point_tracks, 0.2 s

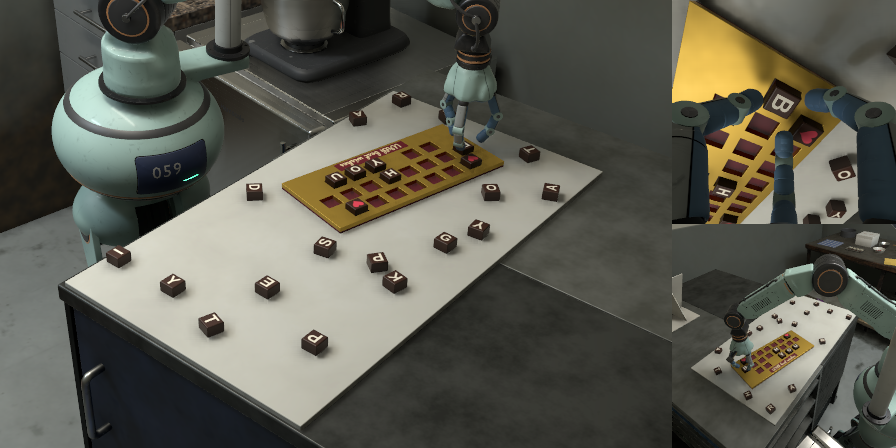R 239 -163 2001, -2 81 58, 61 47 -64, 41, tips 0 -29 146, 25 14 146, -25 14 146. Base. Camera 1962, 3 -83 -56
0: (470.4, 76.7, 1.931)
1: (453.4, 128.0, 2.021)
2: (476.0, 141.7, 1.981)
3: (0.000, -0.029, 0.146)
4: (0.025, 0.014, 0.146)
5: (-0.025, 0.014, 0.146)
base: (0.000, 0.000, 0.000)

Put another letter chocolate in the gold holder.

0: (473.6, 73.9, 1.928)
1: (454.4, 124.0, 2.021)
2: (482.3, 140.2, 1.974)
3: (0.000, -0.036, 0.146)
4: (0.031, 0.018, 0.146)
5: (-0.031, 0.018, 0.146)
